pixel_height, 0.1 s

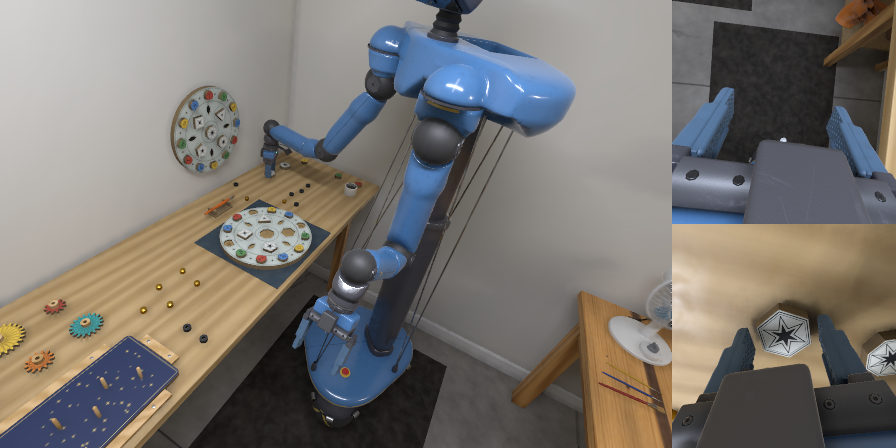R -195 858 1471, 0 100 0, 11 0 99, 64. L 63 693 420, -28 85 -44, -84 0 55, 94. Base. Camera 880, 9 61 79, 99 -15 0

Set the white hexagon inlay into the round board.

R269171019500500500500 L316354187 B500500500
